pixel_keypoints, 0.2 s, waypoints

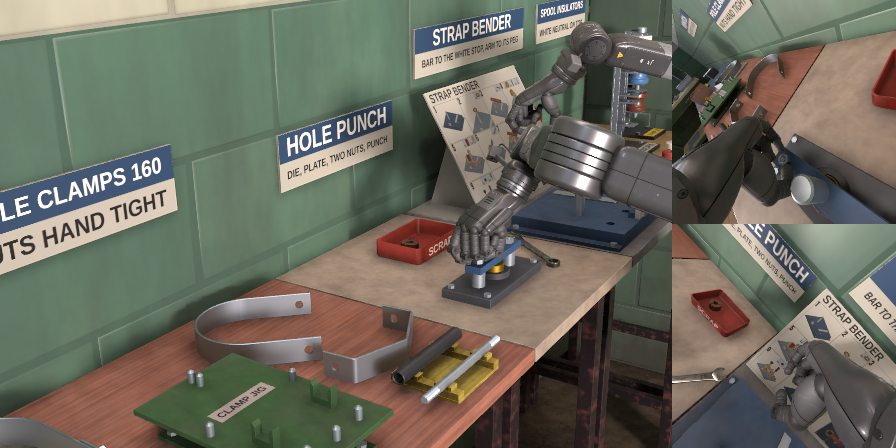R 414 -182 1737, 4 95 32, -92 -9 37, 13, tips 17 27 106, 17 67 108, 6 44 74, -9 40 66, -21 39 59. L 248 71 1443, 4 94 33, 92 -16 36, 11, tips 17 -28 107, 18 -66 108, 7 -43 74, -10 -40 66, -22 -39 59. Base. Camera 606, -4 -94 -33

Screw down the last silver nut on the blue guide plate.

R696285500701371501688369499t500500500i500500500m500500499r500500499l500500500 L642462501646557500636562499t500496500i500505500m500500500r500500500l500500500
